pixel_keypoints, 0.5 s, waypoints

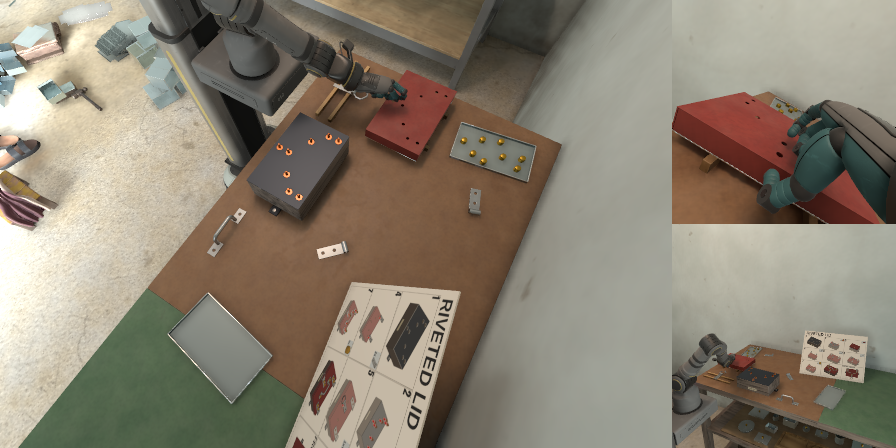R 147 -330 820, 52 17 84, 78 30 -55, 29, tips 13 11 91, 13 68 91, 5 36 62. Base. Camera 702, -1 -35 -94

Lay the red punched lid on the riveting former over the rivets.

R538278500549316500565319500t500500500i500500500m500500500 B500500500
